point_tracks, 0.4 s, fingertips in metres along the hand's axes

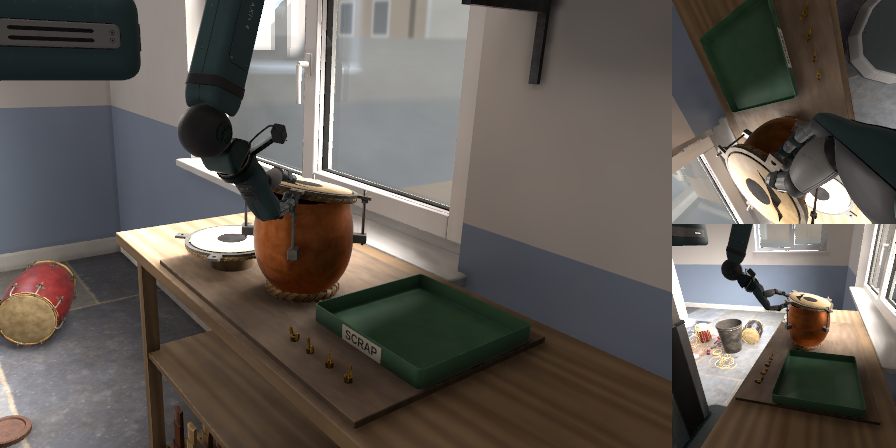R -79 -59 1006, 42 -19 89, 4 98 19, 14, tips 15 28 125, 20 57 126, 3 57 127. Camera 1274, 4 -95 -30
0: (252.6, 200.3, 0.900)
1: (289.7, 180.1, 1.003)
2: (290.8, 199.3, 1.010)
3 thumb: (0.015, 0.028, 0.125)
4 index: (0.020, 0.057, 0.126)
5 middle: (0.003, 0.057, 0.127)

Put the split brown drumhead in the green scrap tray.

0: (254.8, 199.8, 0.901)
1: (292.1, 179.0, 1.003)
2: (293.3, 199.7, 1.010)
3 thumb: (0.016, 0.027, 0.124)
4 index: (0.024, 0.063, 0.126)
5 middle: (0.004, 0.055, 0.126)
